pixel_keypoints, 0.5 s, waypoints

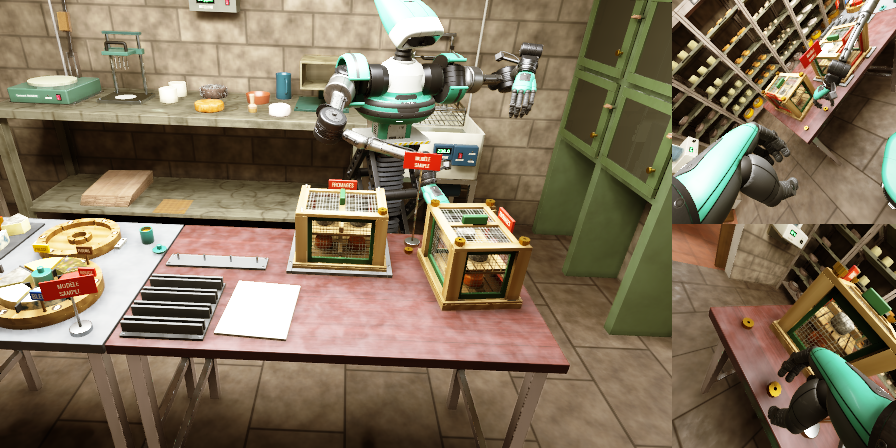R 344 0 1544, -4 88 47, 47 43 -77, 44, tips 15 18 124, 24 76 125, 6 76 126, -10 40 66, -21 39 59. L 627 -395 1603, -3 88 47, 36 -43 83, 32, tips 15 -24 124, 21 -70 125, 4 -70 125, -13 -71 122, -28 -73 109. Base. Camera 766, 3 -88 -47

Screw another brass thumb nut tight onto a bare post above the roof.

R605458495593499497607514492t500500500i500500500m500500500r500500500l499500500 L683280500t500500500i500499500m500500500r500500500l500501500 B500500500
